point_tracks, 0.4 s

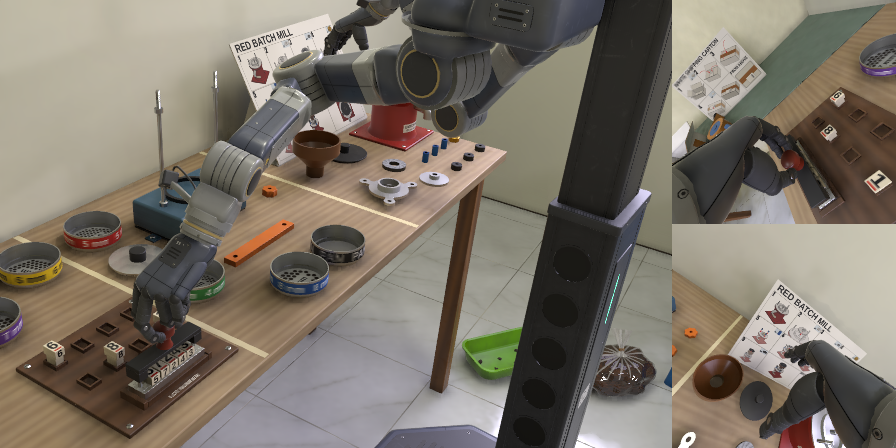R 26 -362 1676, -6 87 48, -81 -33 49, 96, tips 15 -12 123, 21 106 124, 4 106 125, -13 107 122, -28 104 102. L -239 142 1037, -7 88 48, 63 -33 70, 22, tips 15 -27 124, 24 -65 126, 6 -63 125, -10 -43 56, -22 -42 51. Base. Camera 742, 7 -87 -48
0: (350.7, 8.6, 1.619)
1: (368.1, 68.4, 1.648)
2: (326.2, 56.9, 1.705)
3: (0.015, -0.012, 0.123)
4: (0.021, 0.106, 0.124)
5: (0.004, 0.106, 0.125)
6: (-0.013, 0.107, 0.122)
7: (-0.028, 0.104, 0.102)
10: (160.0, 251.4, 0.980)
11: (175.6, 318.8, 1.052)
12: (151.7, 331.8, 1.023)
13: (0.015, -0.027, 0.124)
14: (0.024, -0.065, 0.126)
15: (0.006, -0.063, 0.125)
16: (-0.010, -0.043, 0.056)
17: (-0.022, -0.042, 0.051)
base: (0.000, 0.000, 0.000)

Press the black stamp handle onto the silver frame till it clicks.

0: (350.8, 8.6, 1.619)
1: (368.1, 68.4, 1.648)
2: (326.2, 56.8, 1.705)
10: (160.3, 251.2, 0.981)
11: (171.7, 320.8, 1.048)
12: (156.4, 329.1, 1.029)
13: (0.016, -0.032, 0.123)
14: (0.023, -0.060, 0.124)
15: (0.006, -0.062, 0.124)
16: (-0.010, -0.042, 0.057)
17: (-0.021, -0.041, 0.053)
